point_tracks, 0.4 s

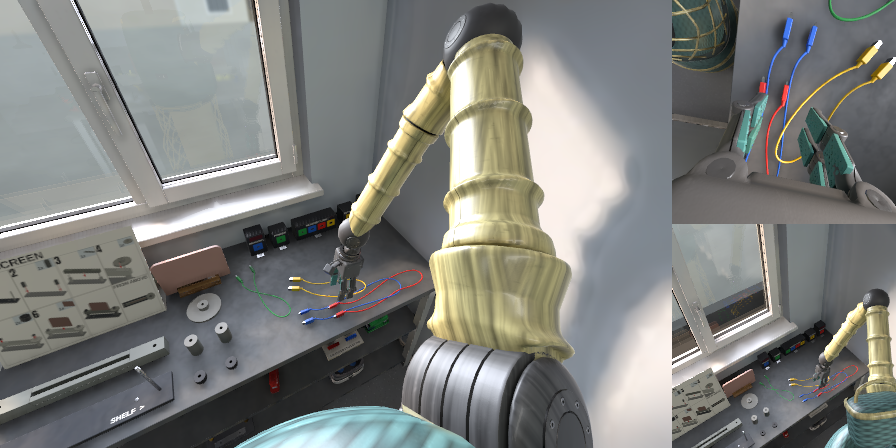R 18 205 916, -14 78 61, -38 -61 70, 53. Camera 845, 0 -75 -66
0: (346.4, 260.3, 0.843)
1: (345.0, 295.2, 0.891)
2: (336.2, 278.1, 0.941)

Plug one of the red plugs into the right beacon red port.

0: (347.3, 264.4, 0.855)
1: (346.0, 298.7, 0.902)
2: (337.0, 281.6, 0.952)
